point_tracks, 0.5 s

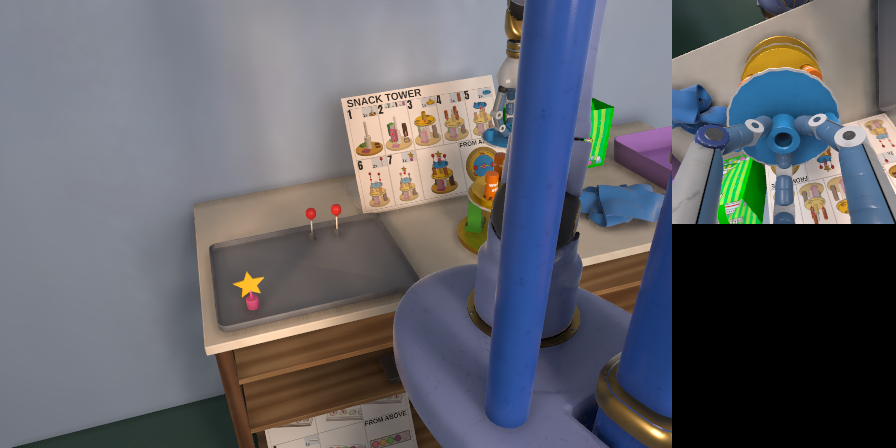R 369 -201 1131, 6 85 52, -83 -25 50, 25, tips 0 -21 147, 18 10 147, -18 11 146. Base. Camera 711, -7 -85 -52
0: (518.9, 68.9, 1.068)
1: (523.2, 128.2, 1.120)
2: (501.6, 124.7, 1.142)
3: (0.000, -0.021, 0.147)
4: (0.018, 0.010, 0.147)
5: (-0.018, 0.011, 0.146)
base: (0.000, 0.000, 0.000)

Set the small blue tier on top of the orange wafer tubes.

0: (518.3, 73.9, 1.073)
1: (519.9, 132.2, 1.127)
2: (505.4, 129.9, 1.143)
3: (0.000, -0.007, 0.141)
4: (-0.001, 0.001, 0.138)
5: (-0.002, 0.001, 0.138)
